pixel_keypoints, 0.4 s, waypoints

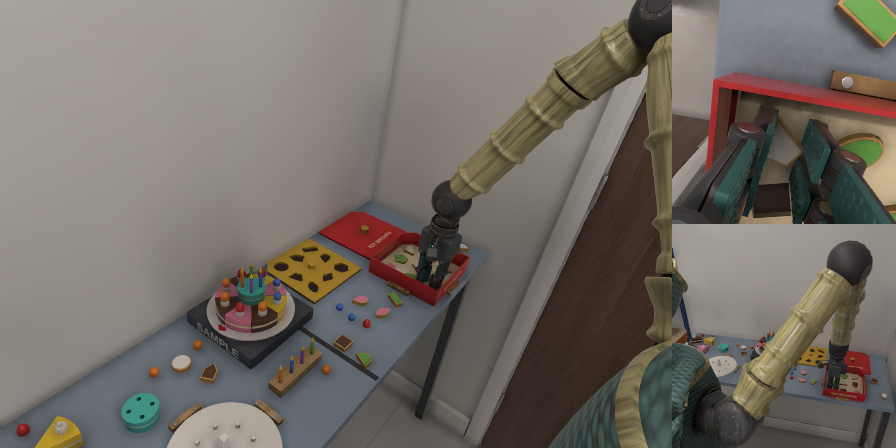R 230 140 1106, -10 84 53, -72 -43 54, 22. Base. Camera 714, 10 -84 -53

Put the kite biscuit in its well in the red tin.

R602525501600592498582576503 B500500500
